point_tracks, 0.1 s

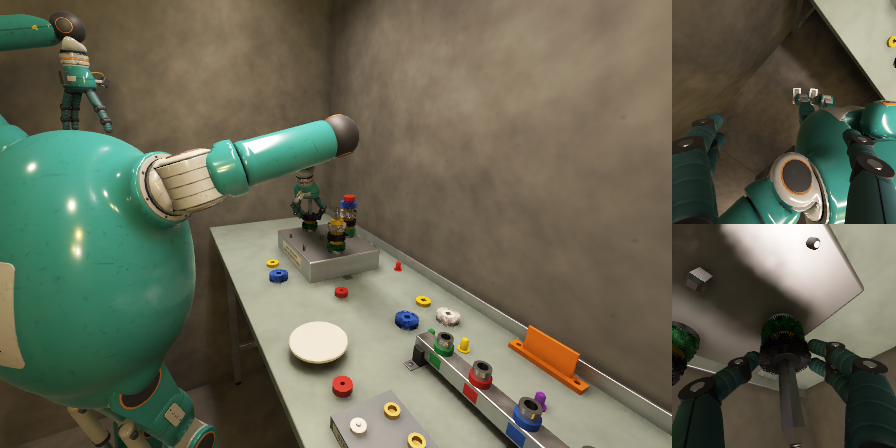R -95 -34 1179, 4 73 69, -95 -19 25, 52, tips 0 -34 145, 12 34 147, -12 35 147. L -675 -267 888, -3 94 33, 94 14 -32, 126, tips 0 75 145, 12 -74 147, -12 -74 147. Base. Camera 489, 3 -94 -33
0: (305.6, 187.0, 1.097)
1: (318.1, 215.4, 1.170)
2: (299.7, 211.7, 1.188)
3: (0.000, -0.034, 0.145)
4: (0.012, 0.034, 0.147)
5: (-0.012, 0.035, 0.147)
10: (77.5, 77.0, 0.849)
11: (106.5, 126.3, 0.864)
12: (69.4, 123.8, 0.911)
13: (0.000, 0.075, 0.145)
14: (0.012, -0.074, 0.147)
15: (-0.012, -0.074, 0.147)
base: (0.000, 0.000, 0.000)

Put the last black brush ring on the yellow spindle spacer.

0: (305.6, 187.0, 1.097)
1: (318.6, 215.4, 1.170)
2: (299.3, 211.6, 1.189)
3: (0.000, -0.037, 0.145)
4: (0.012, 0.036, 0.147)
5: (-0.012, 0.037, 0.147)
10: (77.6, 77.1, 0.849)
11: (106.5, 126.3, 0.865)
12: (69.5, 123.9, 0.912)
